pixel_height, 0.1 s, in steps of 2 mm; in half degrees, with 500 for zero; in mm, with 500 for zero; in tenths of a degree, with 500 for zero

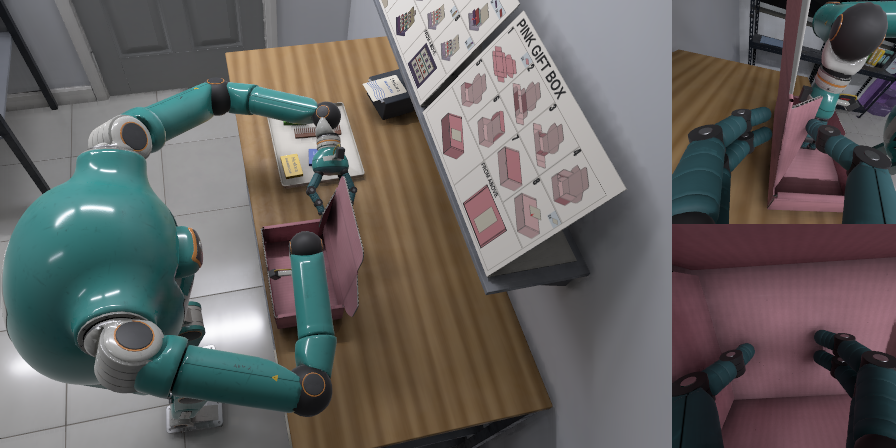R 5 1281 561, 0 100 1, -19 -1 98, 60, tips 0 -39 145, 12 38 147, -12 39 147. L 69 1124 710, 10 33 -94, -97 -19 -17, 34, tips 0 31 145, 12 -21 146, -12 -20 146. Base. Camera 2120, 6 86 51, 100 -7 0

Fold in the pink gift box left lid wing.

R303292414499500501501t500502500i500504501m500499501 L334209497501498499495t500499500i500504500m500505500 B500500500
